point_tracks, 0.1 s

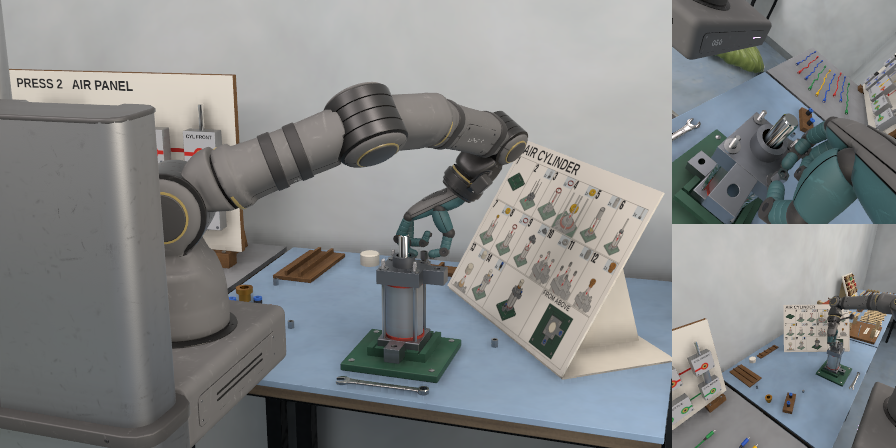R 133 54 1495, -3 99 11, -94 -7 33, 7, tips 15 25 90, 15 54 91, 5 37 62. Base. Camera 1414, -2 -96 -27
0: (425.6, 179.7, 1.481)
1: (431.1, 259.2, 1.491)
2: (413.6, 257.8, 1.500)
3: (0.015, 0.025, 0.090)
4: (0.015, 0.054, 0.091)
5: (0.005, 0.037, 0.062)
base: (0.000, 0.000, 0.000)

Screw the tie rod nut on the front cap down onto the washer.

0: (425.3, 179.4, 1.481)
1: (430.9, 258.9, 1.491)
2: (413.5, 257.6, 1.499)
3: (0.015, 0.026, 0.090)
4: (0.014, 0.054, 0.091)
